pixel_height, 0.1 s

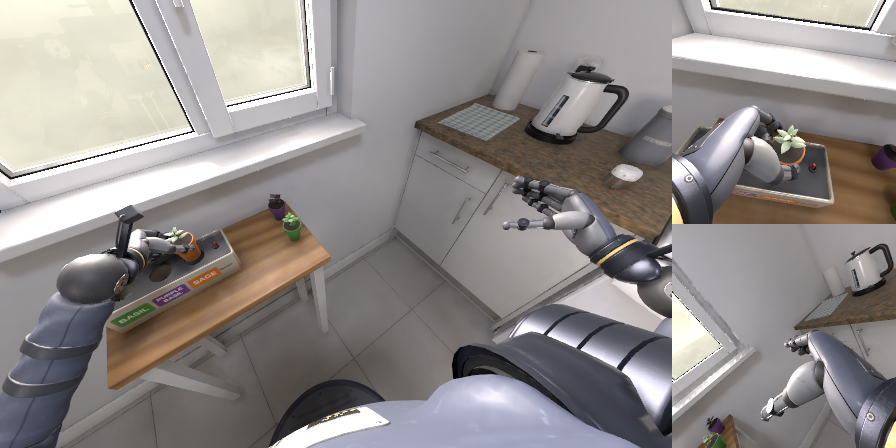R 350 296 321, -80 26 55, 51 -20 84, 96, tips 15 -12 123, 21 106 124, 4 106 125, -13 107 122, -28 104 102. L -388 444 336, 32 76 57, 88 0 -48, 34, tips 15 -13 124, 16 -79 125, 7 -45 63, -10 -42 56, -22 -42 51. Base. Camera 591, 0 75 67, 100 0 0

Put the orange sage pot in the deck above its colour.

L180242142500500500485t501485498i501516498r500500501l500500500 B500500500
